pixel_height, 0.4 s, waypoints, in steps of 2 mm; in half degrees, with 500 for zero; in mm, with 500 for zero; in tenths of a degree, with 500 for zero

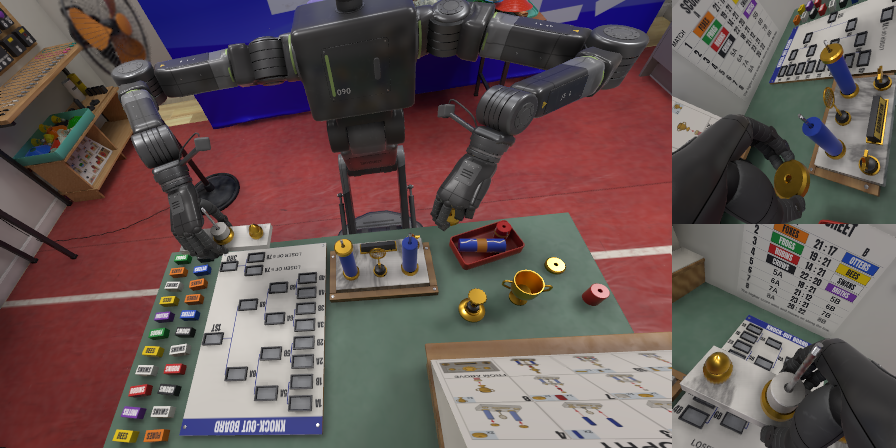R -346 526 383, 30 96 0, 0 0 -100, 50, tips 15 14 124, 21 79 126, 4 79 126, -12 79 122, -28 78 109. L 141 563 407, 0 100 0, 71 0 71, 35, tips 15 -20 124, 24 -70 125, 7 -70 125, -11 -42 56, -22 -42 51. Base. Camera 1641, -15 80 59, 98 18 0

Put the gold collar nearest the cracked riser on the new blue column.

R222236558500500500485t501543486i500478496m501488498r500494499l500496500 L412222548500500500486t502471492i498513497m500514495r500500500l501501500
